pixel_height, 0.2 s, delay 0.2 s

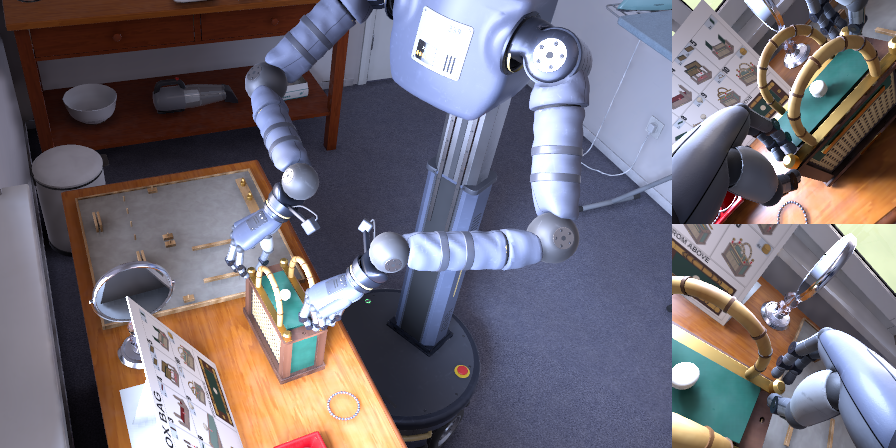R -81 1055 1024, 0 100 0, -91 0 -42, 17, tips 16 30 124, 24 62 125, 6 63 125, -10 41 57, -22 40 52. L 71 1055 892, 1 100 0, 98 -1 18, 17, tips 16 -30 124, 24 -62 126, 6 -62 125, -9 -40 58, -22 -39 53. Base. Camera 1202, 6 67 74, 100 -9 0

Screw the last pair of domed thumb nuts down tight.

R251267147499422500503t500499500i500503500m500501500r500499505l501499504 L321320147499413500503t500501500i500497500m500498500r500500503l501500503 B500500500
